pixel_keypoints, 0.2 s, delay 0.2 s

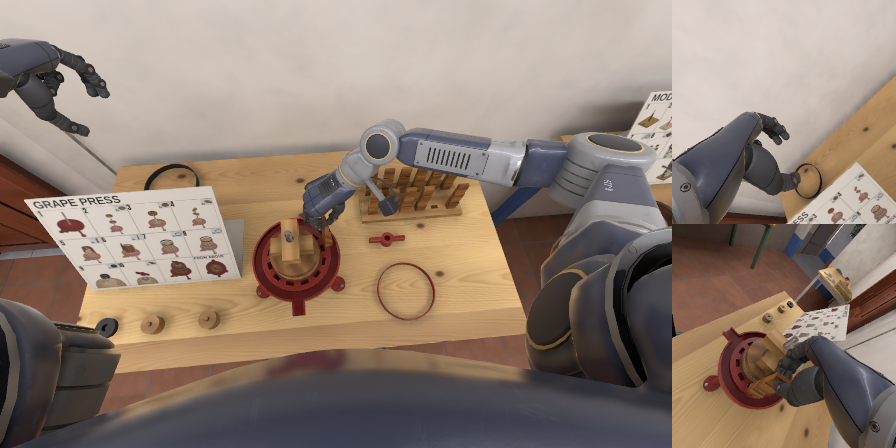R -25 -4 656, -2 43 90, -94 29 -16, 5, tips 15 37 124, 24 56 125, 6 56 125, -10 43 56, -22 42 51. L -376 -175 442, 2 26 97, -12 96 -25, 52, tips 15 -13 124, 24 -80 126, 6 -80 125, -10 -40 66, -21 -39 60. Base. Head -5 65. Camera 844, 0 -42 -91

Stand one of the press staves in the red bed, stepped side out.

R479464517485501514477505515t502520492i498491496m499490495r500500500l501500500 L163225500243360499260296501t500500500i500500500m500500500r500500499l500500500 B500500500
